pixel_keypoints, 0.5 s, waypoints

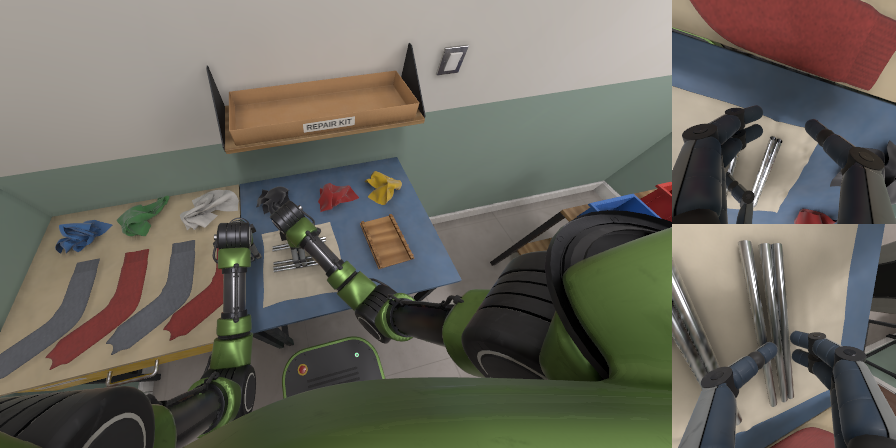R -123 127 851, 9 82 57, 17 55 -82, 14, tips 0 -16 145, 12 15 146, -12 16 147. L -292 83 844, -2 48 88, -43 -80 42, 46, tips 0 32 146, 12 -31 147, -12 -31 146. Base. Camera 1604, 0 -53 -85

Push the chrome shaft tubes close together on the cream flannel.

R457506512463540516465553506t500497502i500500500m500500500 L405511500413524498419544503t500500500i500500500m500500500 B500500500
